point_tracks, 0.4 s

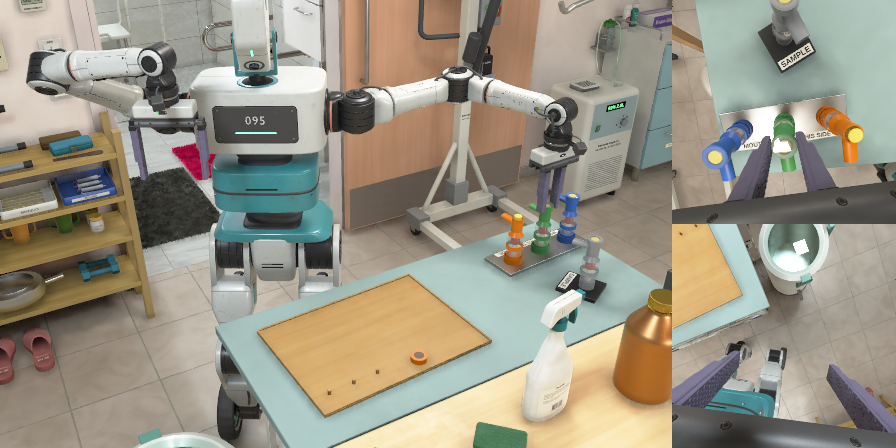R -361 -114 1562, 2 87 50, -100 0 4, 128. L 555 -50 1828, 2 87 50, -86 27 -43, 36. Base. Camera 1030, -2 -87 -50
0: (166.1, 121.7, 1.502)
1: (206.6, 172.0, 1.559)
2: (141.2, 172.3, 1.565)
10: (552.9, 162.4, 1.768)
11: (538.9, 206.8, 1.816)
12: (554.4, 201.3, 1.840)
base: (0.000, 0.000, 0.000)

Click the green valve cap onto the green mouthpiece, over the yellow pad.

0: (165.9, 121.6, 1.502)
1: (206.4, 171.8, 1.558)
2: (141.0, 172.2, 1.565)
10: (552.7, 162.3, 1.768)
11: (537.3, 207.3, 1.813)
12: (555.7, 200.8, 1.842)
